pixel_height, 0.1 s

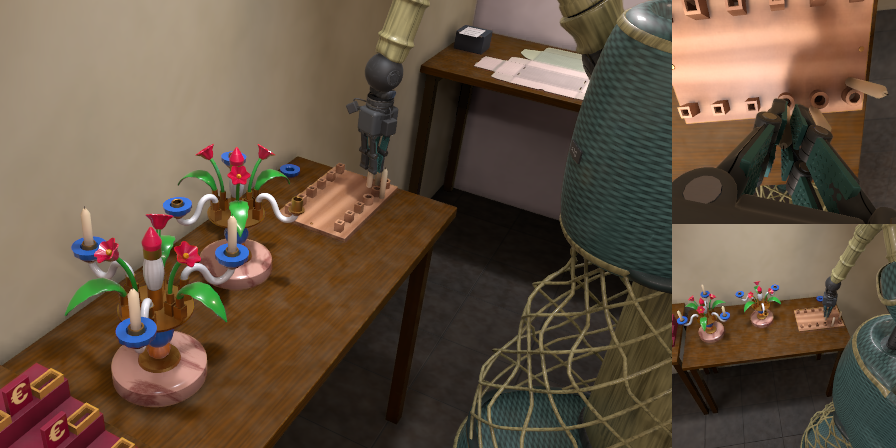R 151 772 1528, -1 100 0, 76 1 64, 7. Base. Camera 885, 4 53 85, 100 -8 0

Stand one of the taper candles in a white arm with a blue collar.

R364148154500512499493 B500500500
